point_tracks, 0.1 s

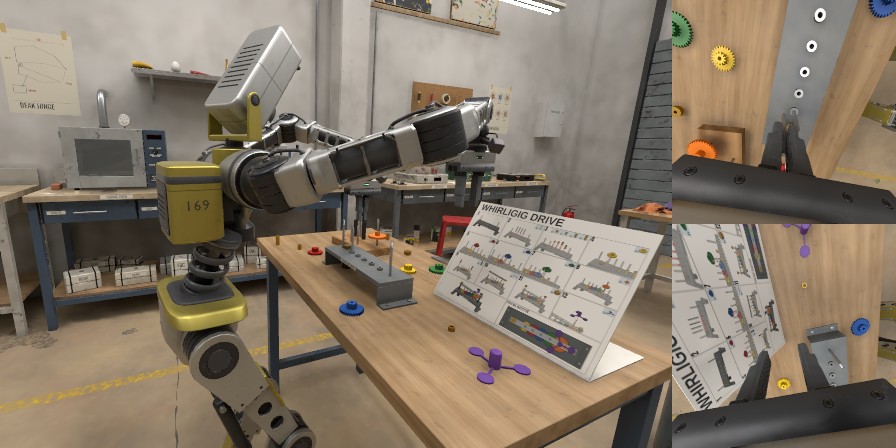R 317 -55 830, -3 98 22, -90 7 -43, 36. L 83 -25 1114, -2 97 22, -91 7 -41, 7. Base. Camera 407, 2 -98 -22
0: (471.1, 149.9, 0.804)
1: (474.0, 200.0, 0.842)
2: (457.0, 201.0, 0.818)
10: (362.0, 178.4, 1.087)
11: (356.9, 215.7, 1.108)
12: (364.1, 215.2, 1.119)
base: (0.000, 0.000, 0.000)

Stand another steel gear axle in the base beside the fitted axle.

10: (360.0, 184.5, 1.062)
11: (355.7, 222.5, 1.084)
12: (361.3, 222.1, 1.093)
